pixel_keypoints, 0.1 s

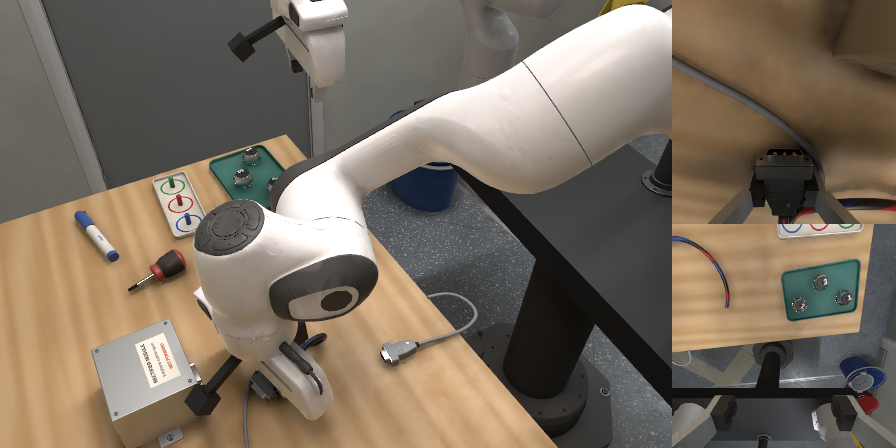R -43 -219 871, 1 73 68, -38 -63 68, 80. L -79 195 750, 7 69 72, -69 -49 53, 28. Camera 670, -1 -73 -68

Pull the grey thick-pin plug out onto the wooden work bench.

R466161500 L422646500419697510457753490
